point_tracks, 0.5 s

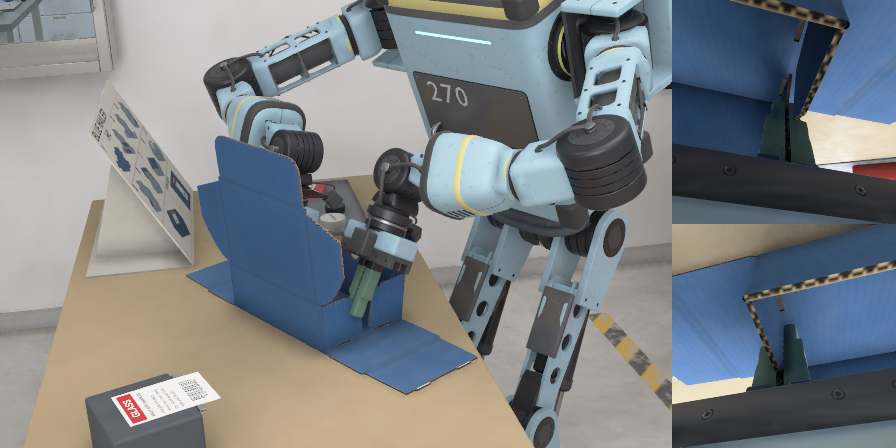R -97 83 1612, -15 97 19, 65 25 -72, 3. L 29 124 1422, -35 94 1, 64 25 -73, 2. Base. Camera 1487, -5 -93 -36
0: (287.3, 202.8, 1.589)
1: (273.0, 270.3, 1.620)
2: (281.2, 274.1, 1.604)
10: (382.8, 230.6, 1.420)
11: (359.4, 308.7, 1.414)
12: (349.8, 304.2, 1.430)
base: (0.000, 0.000, 0.000)

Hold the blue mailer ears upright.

0: (295.7, 208.8, 1.605)
1: (270.5, 274.1, 1.629)
2: (284.3, 280.6, 1.602)
10: (381.2, 235.0, 1.421)
11: (358.6, 313.2, 1.417)
12: (349.8, 308.9, 1.432)
